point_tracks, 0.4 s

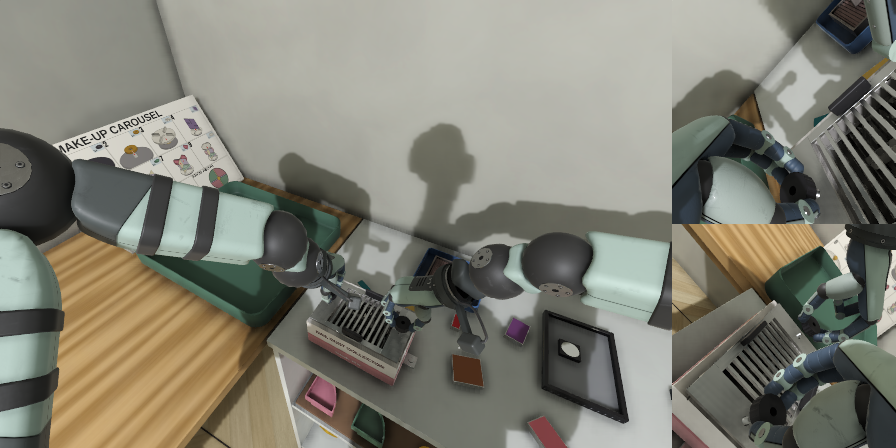R 117 170 543, -1 77 64, -87 -33 38, 19, tips 13 23 104, 20 55 105, 5 56 105, -8 36 47. L -9 129 601, -1 77 64, -35 60 -72, 20, tips 13 -22 104, 20 -54 105, 6 -56 105, -9 -36 47. Base. Camera 592, 0 -76 -65
0: (414.2, 275.9, 0.466)
1: (413.2, 326.5, 0.536)
2: (391.7, 316.4, 0.550)
3: (0.013, 0.023, 0.104)
4: (0.020, 0.055, 0.105)
5: (0.005, 0.056, 0.105)
6: (-0.008, 0.036, 0.047)
10: (330.4, 245.1, 0.524)
11: (326.7, 298.2, 0.587)
12: (334.2, 282.6, 0.616)
13: (0.013, -0.022, 0.104)
14: (0.020, -0.054, 0.105)
15: (0.006, -0.056, 0.105)
16: (-0.009, -0.036, 0.047)
base: (0.000, 0.000, 0.000)

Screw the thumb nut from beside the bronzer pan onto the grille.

0: (413.6, 276.7, 0.467)
1: (408.6, 325.1, 0.540)
2: (395.3, 318.9, 0.549)
3: (0.014, 0.039, 0.099)
4: (0.019, 0.046, 0.103)
5: (0.004, 0.047, 0.102)
10: (330.2, 245.3, 0.524)
11: (327.9, 295.3, 0.593)
12: (332.6, 285.6, 0.610)
13: (0.013, -0.033, 0.101)
14: (0.019, -0.049, 0.104)
15: (0.005, -0.049, 0.103)
base: (0.000, 0.000, 0.001)
